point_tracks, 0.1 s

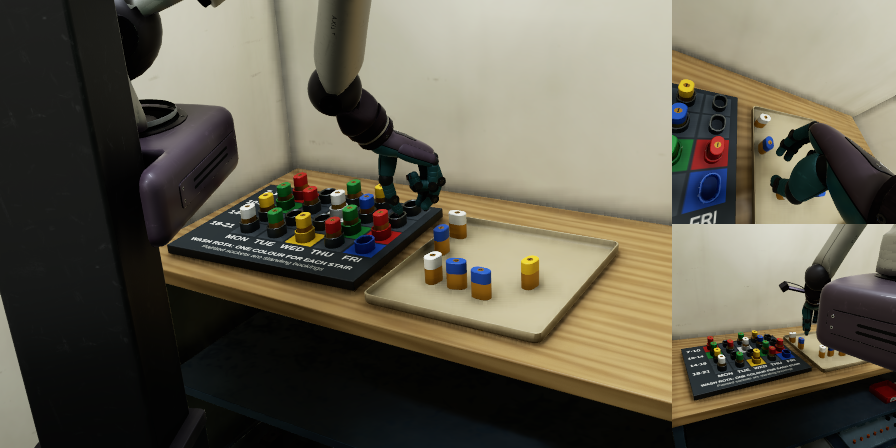R 115 -32 1391, 9 92 39, 91 -23 33, 28, tips 15 26 124, 24 68 125, 7 69 125, -10 40 66, -21 39 59. Camera 629, -9 -92 -39
0: (404.4, 128.5, 1.345)
1: (395.5, 206.1, 1.383)
2: (422.7, 199.2, 1.399)
3: (0.015, 0.026, 0.124)
4: (0.024, 0.068, 0.125)
5: (0.007, 0.069, 0.125)
6: (-0.010, 0.040, 0.066)
7: (-0.021, 0.039, 0.059)

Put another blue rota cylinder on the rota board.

0: (429.8, 135.9, 1.299)
1: (421.6, 217.0, 1.334)
2: (445.7, 207.8, 1.358)
